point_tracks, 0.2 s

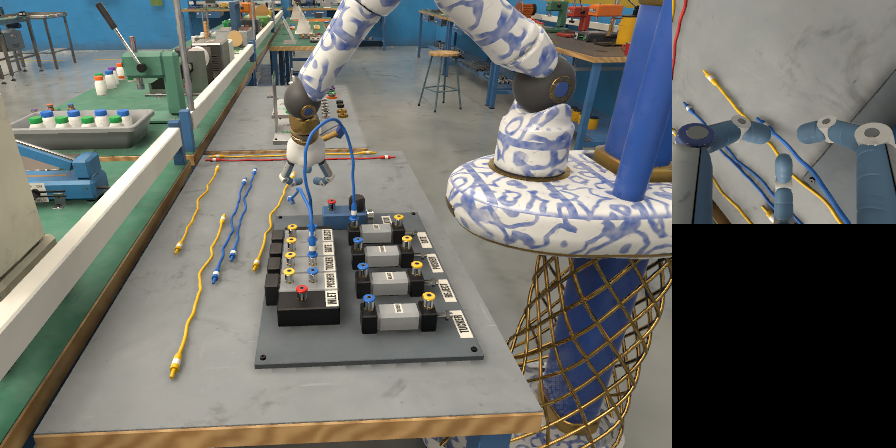R -67 -108 1167, 0 55 84, 2 84 -55, 29, tips 0 -23 132, 20 11 132, -20 11 132. Base. Camera 1309, -1 -89 -45
0: (304.7, 144.2, 1.067)
1: (307.2, 170.2, 1.181)
2: (307.0, 186.4, 1.154)
3: (0.000, -0.023, 0.132)
4: (0.020, 0.011, 0.132)
5: (-0.020, 0.011, 0.132)
base: (0.000, 0.000, 0.000)

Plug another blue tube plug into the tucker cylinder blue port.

0: (294.5, 124.5, 1.083)
1: (302.5, 159.0, 1.187)
2: (298.1, 172.4, 1.155)
4: (0.019, 0.011, 0.132)
